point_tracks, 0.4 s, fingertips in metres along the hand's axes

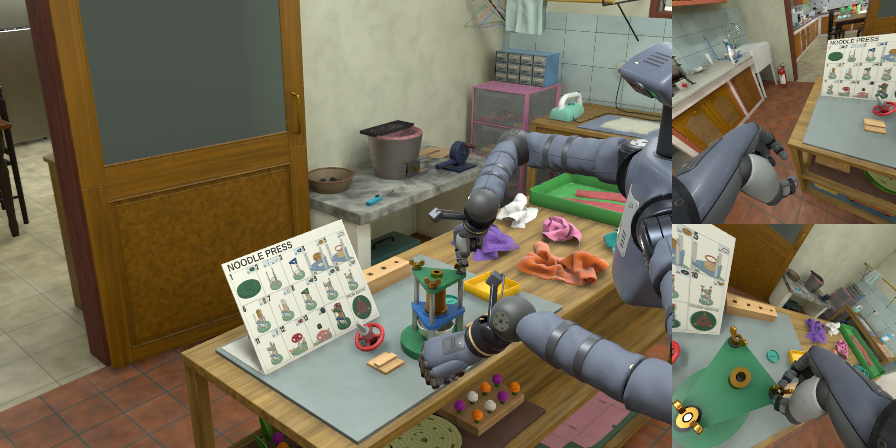R 307 101 1749, 2 93 38, -6 -38 93, 3, tips 15 33 124, 16 59 125, 7 45 63, -10 44 56, -22 41 51. L 192 272 1301, 7 68 73, 100 0 -9, 15, tips 15 -26 124, 15 -68 125, 7 -43 74, -10 -40 66, -22 -39 59. Base. Camera 978, -3 -93 -37
0: (463.1, 218.7, 1.704)
1: (462.0, 266.5, 1.738)
2: (459.9, 262.4, 1.760)
3 thumb: (0.015, 0.033, 0.124)
4 index: (0.016, 0.059, 0.125)
5 middle: (0.007, 0.045, 0.063)
6 ring: (-0.010, 0.044, 0.056)
7 little: (-0.022, 0.041, 0.051)
10: (444.0, 335.6, 1.214)
11: (451.0, 373.5, 1.299)
12: (431.4, 373.1, 1.303)
13 thumb: (0.015, -0.026, 0.124)
14 index: (0.015, -0.068, 0.125)
15 middle: (0.007, -0.043, 0.074)
16 ring: (-0.010, -0.040, 0.066)
17 little: (-0.022, -0.039, 0.059)
base: (0.000, 0.000, 0.000)

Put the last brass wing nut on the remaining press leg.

0: (462.8, 218.9, 1.703)
1: (462.0, 267.0, 1.736)
2: (459.7, 262.2, 1.761)
3 thumb: (0.015, 0.032, 0.124)
4 index: (0.016, 0.060, 0.125)
10: (443.8, 336.0, 1.214)
11: (450.9, 373.9, 1.299)
12: (431.3, 373.5, 1.303)
15 middle: (0.007, -0.044, 0.074)
17 little: (-0.021, -0.039, 0.059)
